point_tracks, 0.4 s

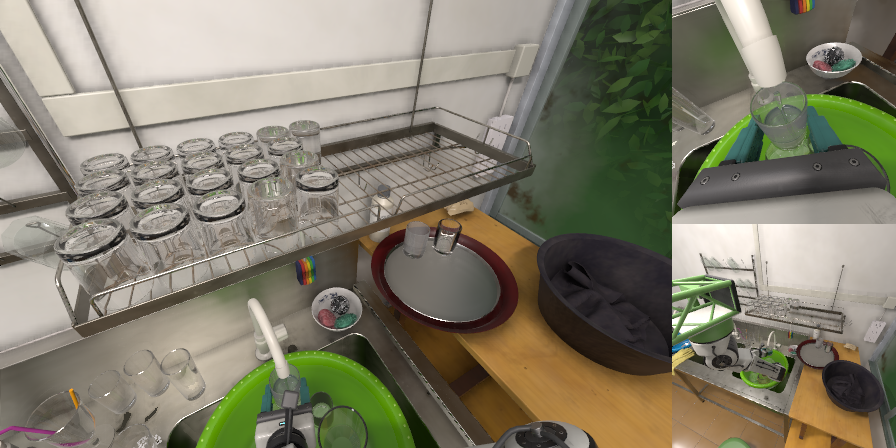R -100 338 587, -16 -15 98, 98 -11 15, 60. Base. Head -15 38. Camera 1015, 0 -79 -62
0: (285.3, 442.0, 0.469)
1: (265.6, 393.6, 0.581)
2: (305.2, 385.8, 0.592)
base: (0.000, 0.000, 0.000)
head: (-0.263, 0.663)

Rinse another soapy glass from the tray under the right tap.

0: (285.3, 442.1, 0.469)
1: (268.0, 393.1, 0.581)
2: (302.8, 386.2, 0.591)
